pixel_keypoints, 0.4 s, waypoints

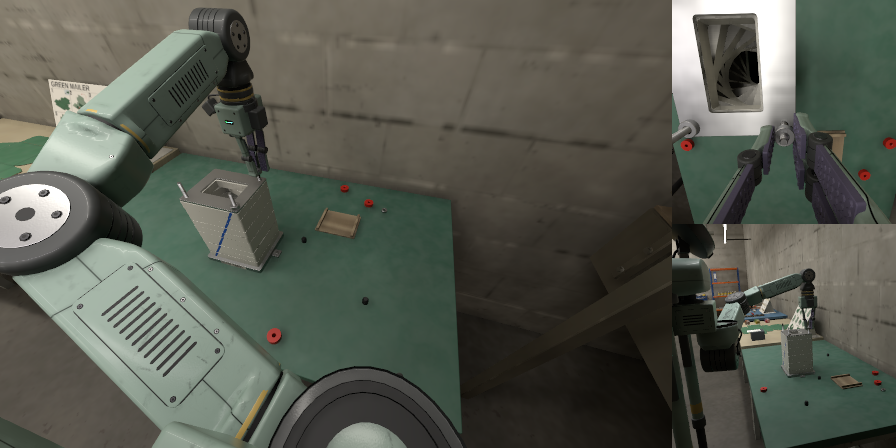R -189 -136 571, 0 70 72, 31 -68 66, 18. Base. Camera 570, 0 -70 -71

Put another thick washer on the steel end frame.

R409351531419428537424420516 B500500500
